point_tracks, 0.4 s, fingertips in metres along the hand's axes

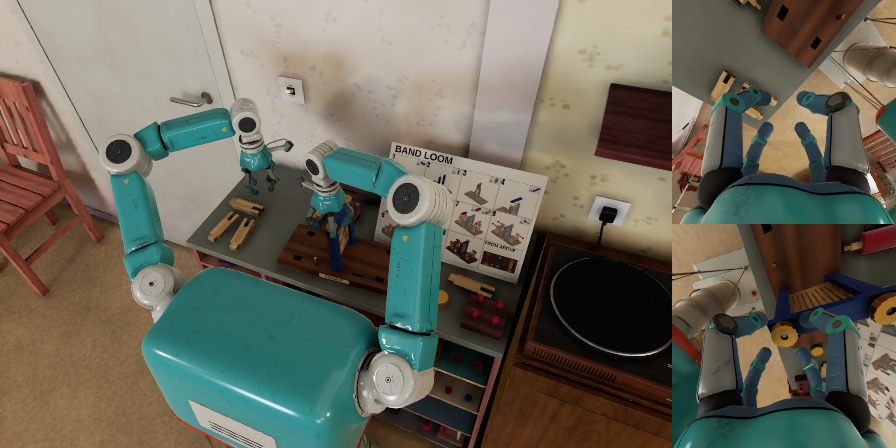R -11 2 1271, 8 69 72, 99 -14 2, 50, tips 0 -32 123, 31 0 123, 0 31 123, -31 0 123. L -197 -105 1329, 8 69 72, 84 34 -42, 42, tips 0 27 123, 27 0 123, 0 -28 123, -28 0 123. Base. Camera 1125, -8 -69 -72
0: (326.3, 189.2, 1.185)
1: (316.9, 225.6, 1.271)
2: (344.1, 221.9, 1.272)
3 thumb: (0.000, -0.032, 0.123)
4 index: (0.031, 0.000, 0.123)
5 middle: (0.000, 0.031, 0.123)
6 ring: (-0.031, 0.000, 0.123)
10: (252.4, 147.6, 1.243)
11: (270.4, 187.1, 1.316)
12: (252.4, 180.1, 1.342)
13 thumb: (0.000, 0.027, 0.123)
14 index: (0.027, 0.000, 0.123)
15 middle: (0.000, -0.028, 0.123)
16 ring: (-0.028, 0.000, 0.123)
base: (0.000, 0.000, 0.000)

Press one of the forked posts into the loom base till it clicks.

0: (346.5, 188.9, 1.141)
1: (330.3, 230.6, 1.219)
2: (368.2, 219.1, 1.236)
3 thumb: (0.000, -0.046, 0.123)
4 index: (0.047, 0.000, 0.123)
5 middle: (0.000, 0.047, 0.123)
6 ring: (-0.047, 0.000, 0.123)
10: (252.3, 147.6, 1.242)
11: (270.5, 187.1, 1.315)
12: (252.3, 180.0, 1.341)
13 thumb: (0.000, 0.028, 0.123)
14 index: (0.028, 0.000, 0.123)
16 ring: (-0.027, 0.000, 0.123)
